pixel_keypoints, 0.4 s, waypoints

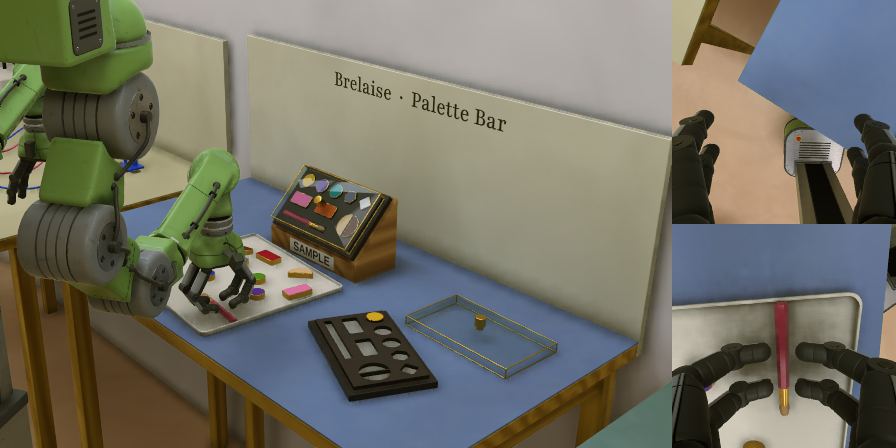R -209 149 1613, -1 92 38, -83 21 -52, 19, tips 19 -18 131, 18 18 130, -18 17 130, -18 -18 131. L -586 -50 1837, -1 92 38, 96 11 -25, 126, tips 18 74 147, 18 -74 147, -18 -74 147, -18 74 147. Base. Camera 772, 1 -92 -38

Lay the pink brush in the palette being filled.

R381534501391621500374629502t500506500i500496500m500496500r500506500 L207378500 B500500500
